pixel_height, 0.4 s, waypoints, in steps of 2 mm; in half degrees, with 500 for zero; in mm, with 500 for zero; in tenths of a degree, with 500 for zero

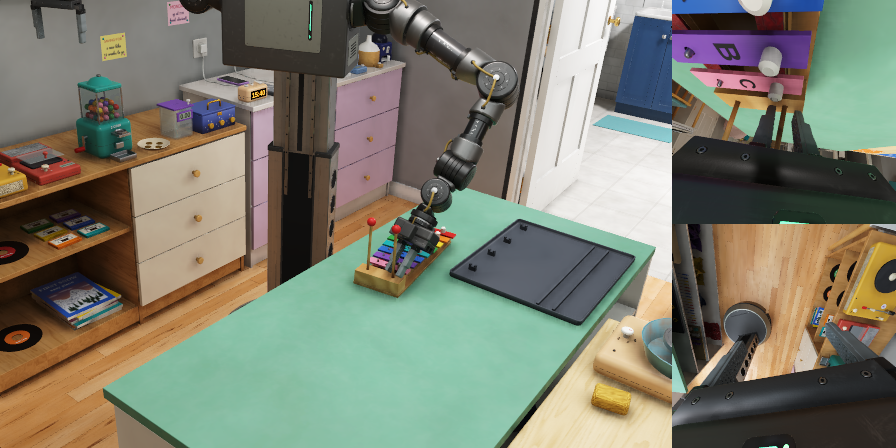R -690 402 1848, 0 100 0, -97 0 24, 110. L 186 847 1488, -46 76 -46, 71 1 -70, 24. Base. Camera 1688, 2 44 90, 100 -5 0

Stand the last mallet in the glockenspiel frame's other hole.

R060035643 L412244444509501491500 B500500500
